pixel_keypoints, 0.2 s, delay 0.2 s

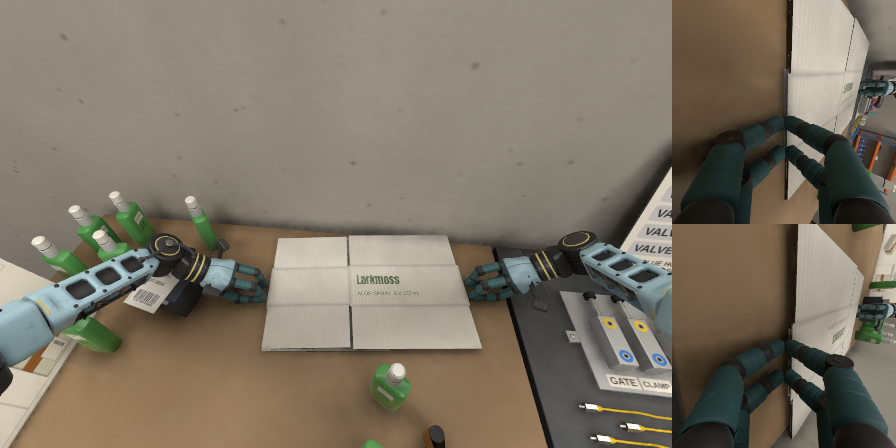R 321 152 707, -76 43 49, -65 -50 -58, 0, tips 19 -6 130, 19 7 130, -19 6 130, -19 -7 130. L -176 155 705, 76 42 49, 65 -50 -57, 0, tips 18 7 130, 19 -6 130, -19 -5 130, -19 8 130. Base. Head 0 49. Camera 649, 0 -66 -75

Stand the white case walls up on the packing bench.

R688569498635598498632593498t500502499i500496498m500495498r500503499 L377571498428595499424600499t500498499i500502499m500504499r500497499 B500500500 E500500
